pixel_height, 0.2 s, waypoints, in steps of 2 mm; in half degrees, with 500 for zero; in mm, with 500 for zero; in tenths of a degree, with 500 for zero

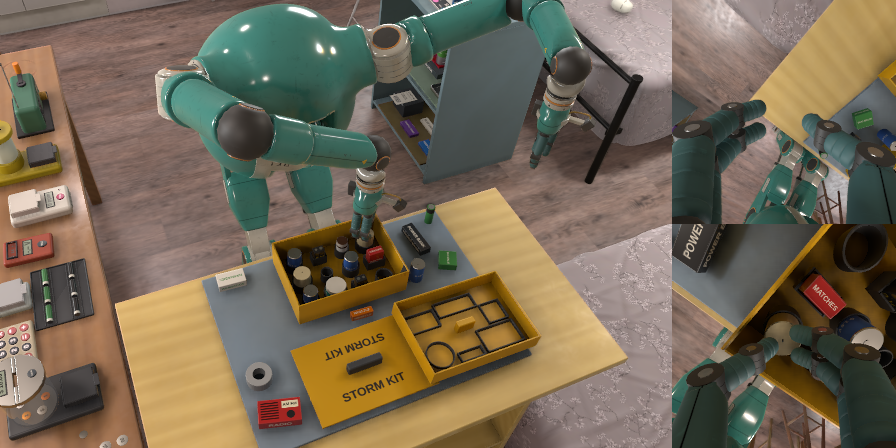R 101 1112 925, 0 100 0, -38 0 -92, 10, tips 0 -14 145, 12 13 146, -12 14 146. L 471 964 1021, 0 100 0, -47 0 -88, 32, tips 0 25 146, 12 -24 147, -12 -24 147. Base. Camera 1893, 2 76 64, 100 -3 0

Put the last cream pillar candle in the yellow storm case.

R364229389500499501510t500495501i500504501m500503501 L537154464500500500492t500494498i500505498m500505498 B500500500
